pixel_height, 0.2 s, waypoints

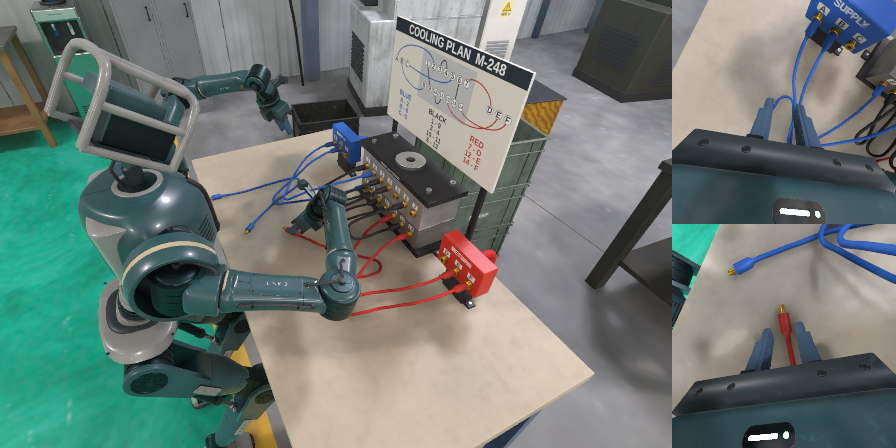R -117 767 843, -54 78 33, 53 1 85, 31. L -165 598 1147, 27 92 29, 71 1 -70, 28. Base. Camera 808, 0 67 75, 100 -1 0

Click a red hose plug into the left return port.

R292228024500500500500 L285128211
